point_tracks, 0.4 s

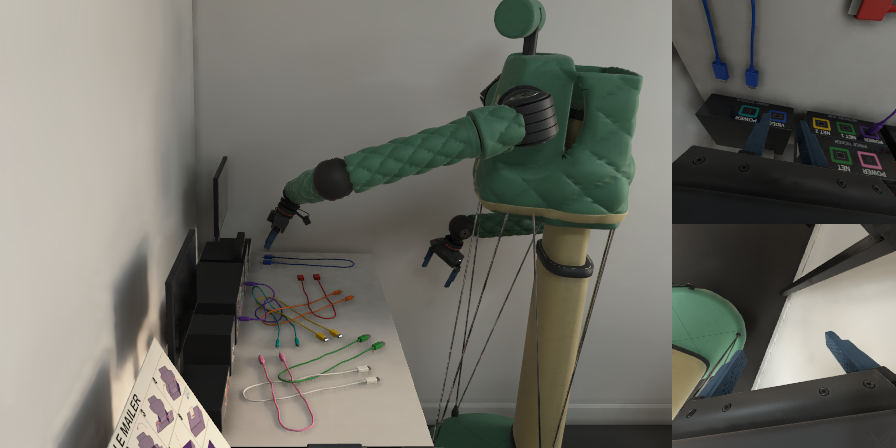R 365 182 2410, -35 82 46, -59 -57 57, 110. L -237 67 2321, -48 84 26, 1 30 -95, 37. Base. Camera 889, 4 -95 -31
0: (449.5, 246.5, 2.355)
1: (447.6, 284.1, 2.373)
2: (423.5, 262.1, 2.447)
10: (283.1, 213.4, 2.289)
11: (266.8, 245.0, 2.294)
12: (268.1, 239.6, 2.348)
base: (0.000, 0.000, 0.000)

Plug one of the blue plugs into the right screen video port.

0: (449.5, 246.5, 2.356)
1: (447.6, 284.0, 2.374)
2: (423.5, 262.1, 2.448)
10: (283.6, 217.1, 2.365)
11: (267.8, 247.6, 2.370)
12: (269.2, 242.3, 2.424)
base: (0.000, 0.000, 0.001)
